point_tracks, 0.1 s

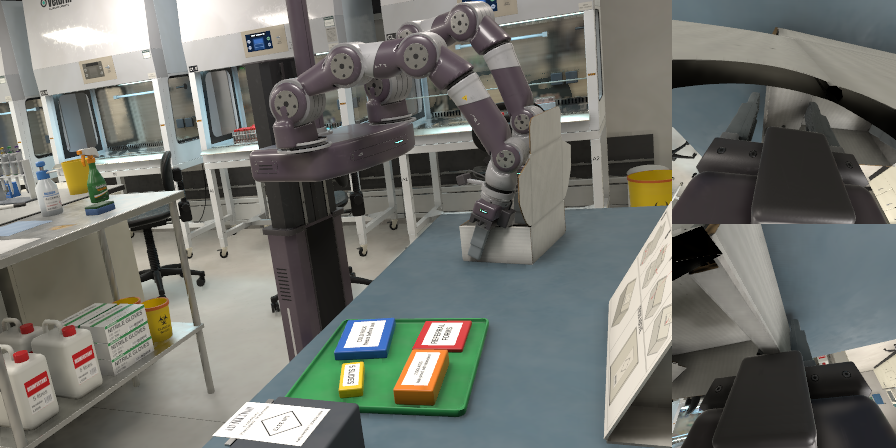R 310 57 1452, -20 88 43, -59 25 -77, 20. L 454 -21 1589, 5 97 23, -57 22 -79, 66. Base. Camera 461, -14 -96 -23
0: (493.7, 199.9, 1.400)
1: (481.1, 246.8, 1.467)
2: (473.3, 251.8, 1.437)
10: (526.4, 164.0, 1.561)
11: (519.4, 217.9, 1.555)
12: (531.7, 210.3, 1.623)
base: (0.000, 0.000, 0.000)

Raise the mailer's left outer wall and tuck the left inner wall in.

0: (494.6, 203.7, 1.402)
1: (479.6, 249.4, 1.471)
2: (471.9, 254.5, 1.440)
10: (529.7, 170.1, 1.565)
11: (512.2, 221.7, 1.579)
12: (524.6, 212.2, 1.646)
